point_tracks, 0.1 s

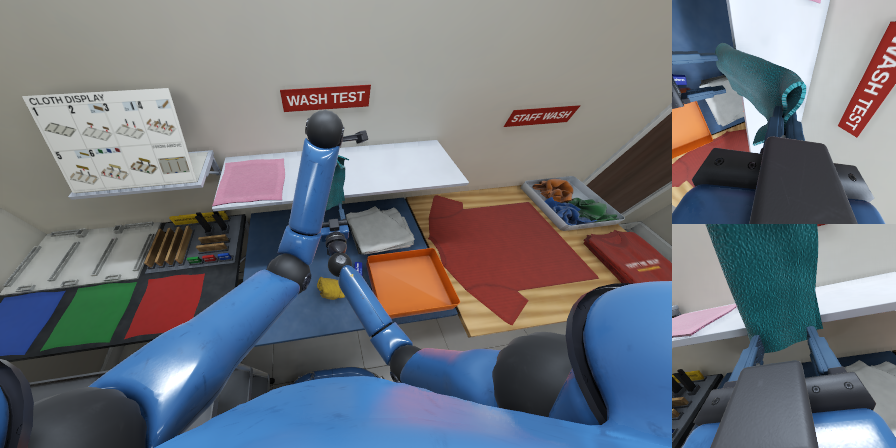R -21 -54 823, -15 -81 57, 99 -12 9, 63. L -25 -203 675, -1 -7 100, -1 -100 -7, 7. Base. Head -6 52. Camera 1761, 0 -62 -79
0: (334.0, 235.7, 0.755)
1: (318.0, 209.5, 0.819)
2: (340.4, 207.0, 0.827)
10: (325.6, 144.2, 0.555)
11: (326.8, 151.0, 0.674)
12: (326.9, 160.1, 0.676)
base: (0.000, 0.000, 0.000)
head: (-0.106, 0.906)

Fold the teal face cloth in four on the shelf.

0: (333.7, 234.3, 0.758)
1: (317.9, 208.3, 0.822)
2: (340.2, 205.9, 0.830)
10: (325.6, 143.7, 0.556)
11: (326.8, 151.7, 0.675)
12: (326.9, 158.6, 0.676)
head: (-0.105, 0.908)
